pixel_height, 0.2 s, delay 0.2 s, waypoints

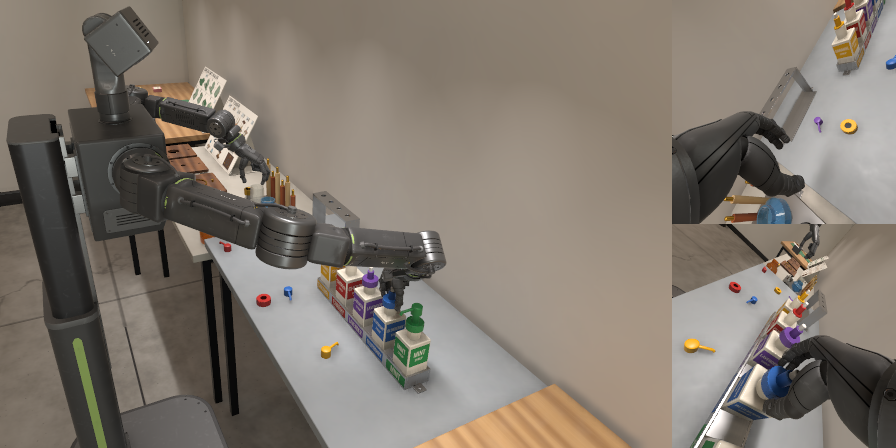R 154 676 958, 0 100 0, -33 0 94, 45, tips 13 10 105, 20 68 105, 5 68 105, -8 34 56, -18 33 50. L -238 625 1510, 0 100 0, -100 0 3, 45, tips 12 -11 104, 20 -68 105, 5 -68 106, -8 -34 55, -18 -33 50. Base. Camera 829, 2 45 89, 100 -4 0

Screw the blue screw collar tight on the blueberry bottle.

R391298153500492500500t500500500i500500500m500500500r500500500l500500500 L252179203500499499501t500500500i500501500m500500500r500500500l500500500 B500500500
